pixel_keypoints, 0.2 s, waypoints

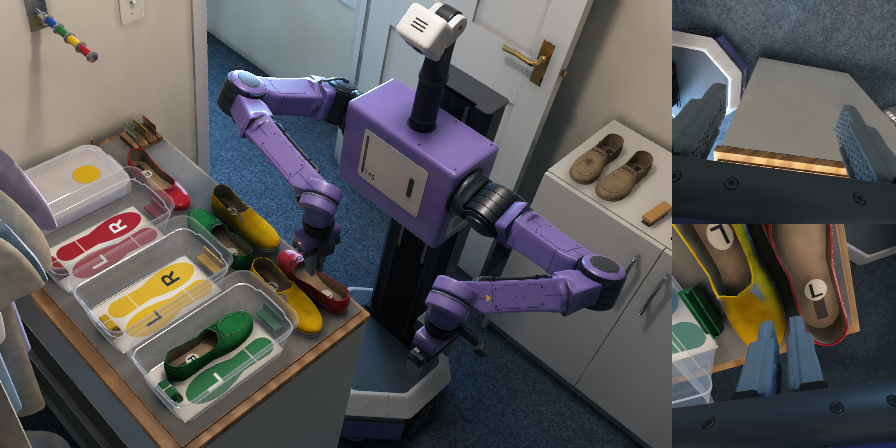R -50 97 1655, -9 71 70, 81 -36 47, 12. L 184 277 1464, -11 69 72, -71 46 -54, 94. Base. Camera 2204, 11 -69 -72

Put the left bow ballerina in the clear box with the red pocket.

R494506514483563514494553515 L603653500 B500500500
